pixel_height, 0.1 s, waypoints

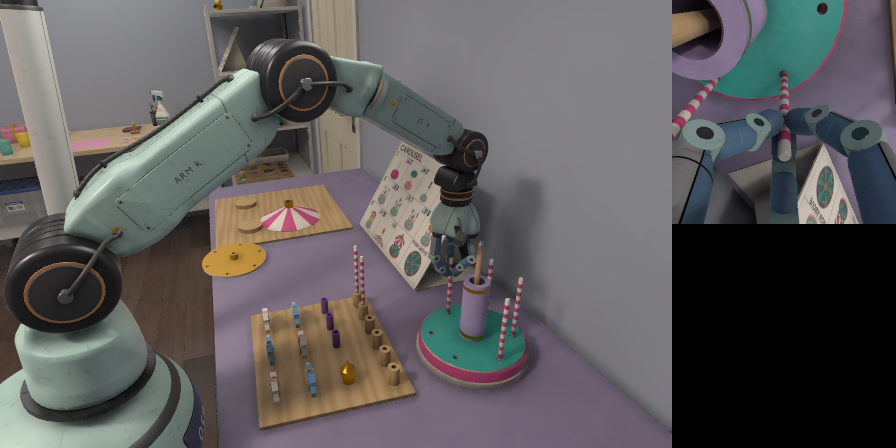R 210 468 760, 0 100 0, -79 0 62, 2, tips 0 -9 146, 9 4 145, -7 4 146. Base. Camera 616, -2 42 91, 100 5 0

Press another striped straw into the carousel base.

R450272138499501500508t501517489i479486485m522489484 B500500500
